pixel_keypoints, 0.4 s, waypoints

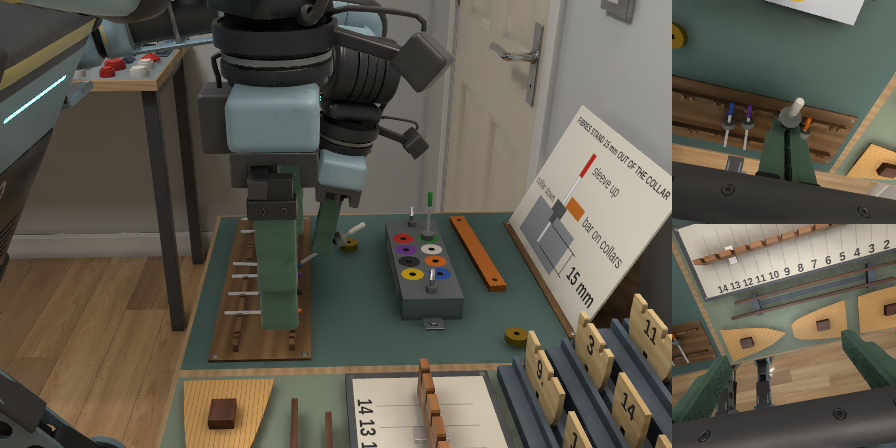R -33 22 445, 0 90 44, 2 44 -90, 110. L -16 20 806, -20 88 43, 4 44 -89, 3. Base. Camera 1303, 0 -90 -44

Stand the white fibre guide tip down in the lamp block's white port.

R441279501452486501442633501 L514362567545493567543484561 B500500500
